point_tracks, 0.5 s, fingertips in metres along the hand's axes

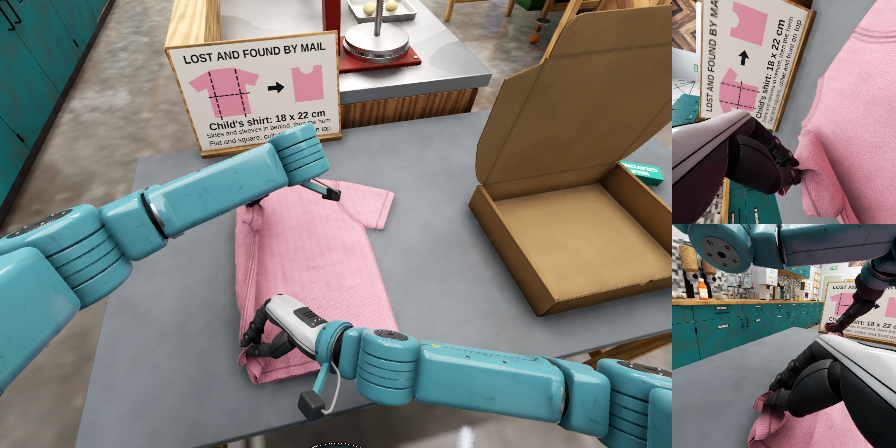R -127 179 503, -69 54 49, -41 -84 35, 0, tips 15 36 125, 21 50 126, 3 47 124. L -160 -53 630, -52 60 61, 21 78 -59, 0, tips 15 -36 125, 22 -49 125, 5 -49 126. Base. Head 0 52. Camera 556, 0 -62 -79
0: (301.8, 308.3, 0.445)
1: (253.4, 347.5, 0.500)
2: (249.1, 334.7, 0.507)
3 thumb: (0.015, 0.036, 0.125)
4 index: (0.021, 0.050, 0.126)
5 middle: (0.003, 0.047, 0.124)
10: (276.7, 148.4, 0.557)
11: (250.9, 198.7, 0.624)
12: (250.2, 191.1, 0.636)
13 thumb: (0.015, -0.036, 0.125)
14 index: (0.022, -0.049, 0.125)
15 middle: (0.005, -0.049, 0.126)
base: (0.000, 0.000, 0.000)
head: (0.001, 0.908)

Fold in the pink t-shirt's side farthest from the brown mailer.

0: (321.2, 311.6, 0.465)
1: (263.1, 347.4, 0.508)
2: (259.3, 334.6, 0.515)
3 thumb: (0.021, 0.079, 0.101)
4 index: (0.018, 0.022, 0.110)
5 middle: (0.005, 0.035, 0.116)
10: (299.3, 159.9, 0.585)
11: (268.1, 205.4, 0.648)
12: (267.2, 197.8, 0.660)
13 thumb: (0.021, -0.079, 0.101)
14 index: (0.017, -0.021, 0.109)
15 middle: (0.005, -0.035, 0.117)
